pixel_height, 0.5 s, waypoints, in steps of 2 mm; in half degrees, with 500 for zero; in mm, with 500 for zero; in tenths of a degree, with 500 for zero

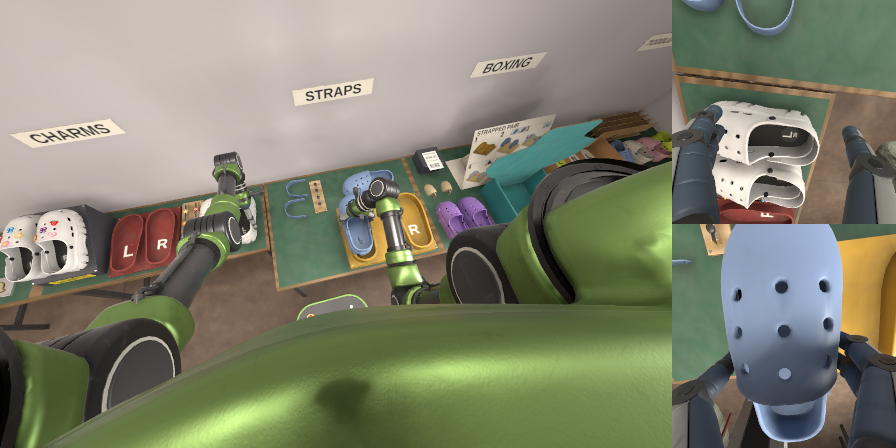R 80 824 376, -1 100 6, 98 -1 21, 93, tips 0 -54 145, 12 58 147, -12 54 147. L -355 854 433, 0 100 0, 25 0 -97, 126, tips 0 75 145, 12 -74 147, -12 -74 147. Base. Camera 1799, 0 92 40, 100 0 0

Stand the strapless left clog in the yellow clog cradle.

R360220475503499502485t500529498i500474500m500476499 L252210472500500500500
